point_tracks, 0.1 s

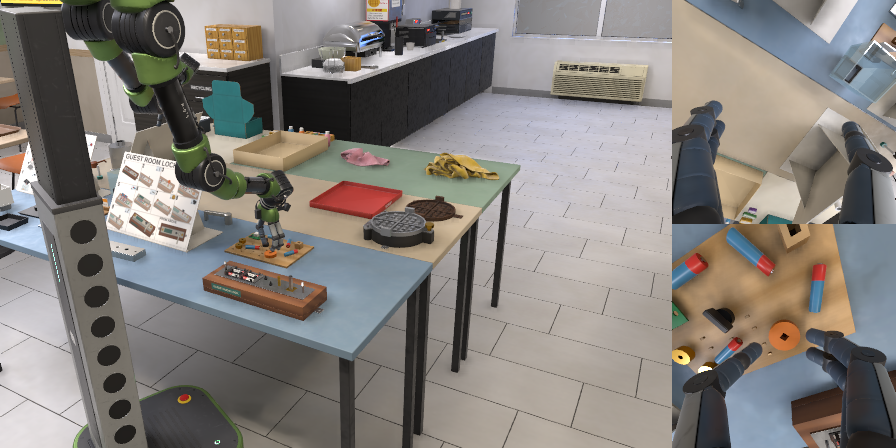R -221 65 1978, 2 92 40, 65 29 -70, 48, tips 0 -33 145, 12 32 146, -12 32 147. L -635 -403 2365, 2 91 40, -100 -2 9, 126, tips 0 75 145, 12 -74 147, -12 -74 147. Base. Camera 902, -2 -92 -40
0: (266.5, 209.2, 1.929)
1: (263.0, 239.3, 2.001)
2: (274.7, 245.7, 1.954)
3: (0.000, -0.033, 0.145)
4: (0.012, 0.032, 0.146)
5: (-0.012, 0.032, 0.147)
10: (172.1, 91.9, 2.316)
11: (158.4, 122.0, 2.372)
12: (193.9, 122.1, 2.358)
13: (0.000, 0.075, 0.145)
14: (0.012, -0.074, 0.147)
15: (-0.012, -0.074, 0.147)
base: (0.000, 0.000, 0.000)

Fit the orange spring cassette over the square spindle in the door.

0: (266.6, 211.1, 1.932)
1: (263.1, 241.1, 2.004)
2: (274.7, 247.6, 1.957)
10: (172.1, 91.9, 2.317)
11: (158.4, 122.1, 2.372)
12: (193.9, 122.1, 2.358)
